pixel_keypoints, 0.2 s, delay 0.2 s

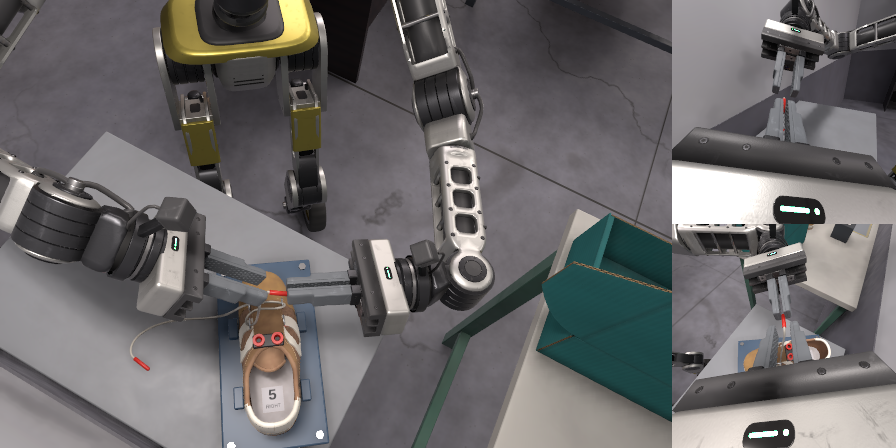R -93 70 579, 77 34 54, 14 73 -66, 19. L -46 78 598, -98 4 -18, -15 -73 67, 5. Base. Camera 1647, 9 -41 -91

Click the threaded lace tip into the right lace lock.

R338545514431580516433615522 L558589500459587498461609503 B500500500
